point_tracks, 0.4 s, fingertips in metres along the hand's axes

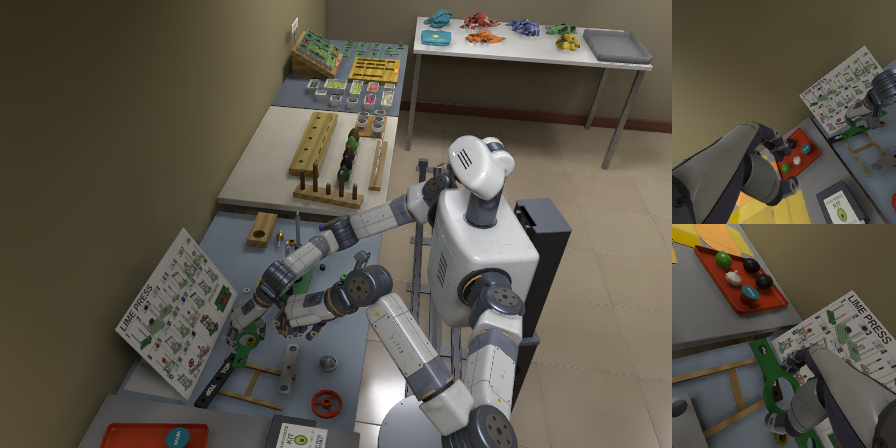R -247 327 1504, -3 78 62, -92 23 -33, 60, tips 15 8 124, 25 82 125, 6 85 125, -10 43 56, -22 42 51. L -76 224 1112, -19 76 63, 97 25 0, 30, tips 15 -24 124, 24 -69 125, 6 -69 125, -10 -40 66, -21 -39 60. Base. Camera 2088, 2 -79 -62
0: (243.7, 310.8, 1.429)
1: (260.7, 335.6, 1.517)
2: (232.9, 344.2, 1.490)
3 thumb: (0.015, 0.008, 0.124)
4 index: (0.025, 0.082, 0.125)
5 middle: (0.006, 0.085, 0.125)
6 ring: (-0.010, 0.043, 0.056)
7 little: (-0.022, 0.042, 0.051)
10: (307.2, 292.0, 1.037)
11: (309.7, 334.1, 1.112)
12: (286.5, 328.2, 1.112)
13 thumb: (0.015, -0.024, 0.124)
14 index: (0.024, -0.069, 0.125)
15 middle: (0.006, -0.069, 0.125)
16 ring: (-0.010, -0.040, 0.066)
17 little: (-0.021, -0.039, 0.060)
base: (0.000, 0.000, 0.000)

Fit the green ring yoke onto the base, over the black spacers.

0: (253.9, 274.0, 1.470)
1: (267.4, 300.5, 1.557)
2: (245.4, 306.8, 1.536)
3 thumb: (0.017, 0.038, 0.119)
4 index: (0.023, 0.068, 0.123)
5 middle: (0.006, 0.068, 0.122)
6 ring: (-0.010, 0.044, 0.056)
10: (307.3, 291.5, 1.037)
11: (309.9, 333.7, 1.112)
12: (286.7, 327.8, 1.113)
13 thumb: (0.015, -0.025, 0.124)
17 little: (-0.021, -0.039, 0.059)
